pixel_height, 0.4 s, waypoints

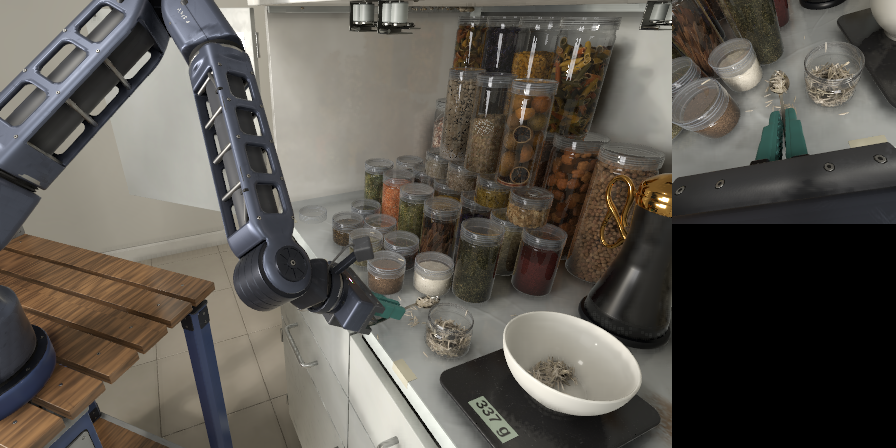R 91 419 511, 77 53 34, 40 0 -92, 6. Camera 453, 0 46 89, 100 0 0

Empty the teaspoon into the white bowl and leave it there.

R404279105500499500494
